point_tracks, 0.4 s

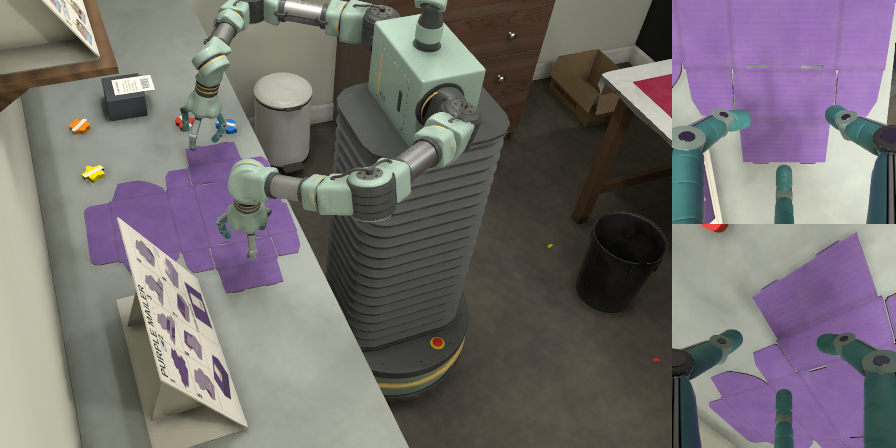R -373 -236 2034, -25 72 65, 73 58 -36, 77, tips 0 -52 147, 38 22 147, -38 22 147. L -215 35 1784, -12 53 84, 67 -58 46, 77, tips 0 52 147, 38 -22 147, -38 -22 147. Base. Camera 2269, 6 -69 -72
0: (203.7, 99.9, 1.956)
1: (186.1, 126.8, 2.051)
2: (209.7, 146.0, 2.016)
3: (0.000, -0.052, 0.147)
4: (0.038, 0.022, 0.147)
5: (-0.038, 0.022, 0.147)
10: (246.0, 209.9, 1.684)
11: (259.6, 225.8, 1.807)
12: (230.0, 249.6, 1.762)
13: (0.000, 0.052, 0.147)
14: (0.038, -0.022, 0.147)
15: (-0.038, -0.022, 0.147)
base: (0.000, 0.000, 0.000)

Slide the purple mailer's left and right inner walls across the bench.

0: (179.8, 109.3, 1.959)
1: (166.7, 138.7, 2.048)
2: (182.4, 151.9, 2.025)
3: (0.000, -0.033, 0.144)
4: (0.017, 0.010, 0.141)
5: (-0.017, 0.010, 0.141)
10: (218.7, 220.2, 1.687)
11: (229.7, 238.8, 1.803)
12: (208.6, 255.6, 1.772)
13: (0.000, 0.034, 0.145)
14: (0.018, -0.010, 0.142)
15: (-0.018, -0.010, 0.142)
